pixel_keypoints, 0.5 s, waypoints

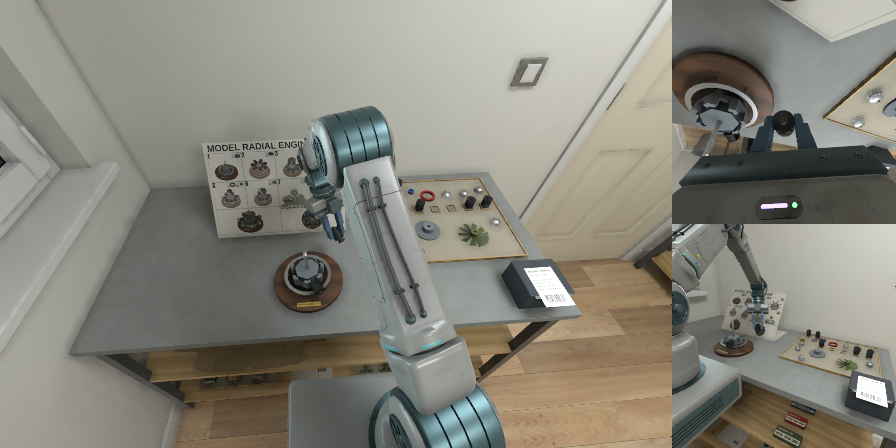R -1 22 863, 24 85 47, 81 -44 38, 28. Base. Head -5 48. Camera 768, 0 -67 -74

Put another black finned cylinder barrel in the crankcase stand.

R436481496458537476463529467 B500500500
